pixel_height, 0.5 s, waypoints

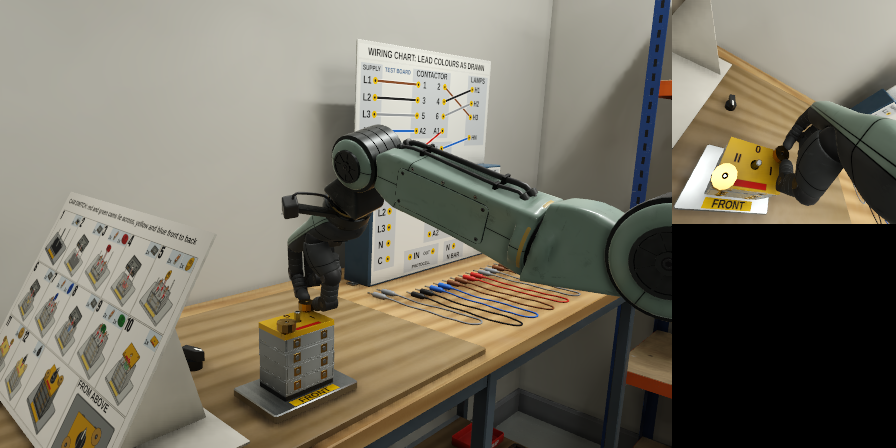R -32 274 772, 0 100 0, -43 0 90, 7, tips 16 37 129, 24 72 131, 8 54 76, -13 52 67. Base. Camera 399, 0 19 98, 100 -2 0

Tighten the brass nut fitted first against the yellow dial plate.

R308308123500500500503t500498500i500501500m500500500r500499500 B500500500
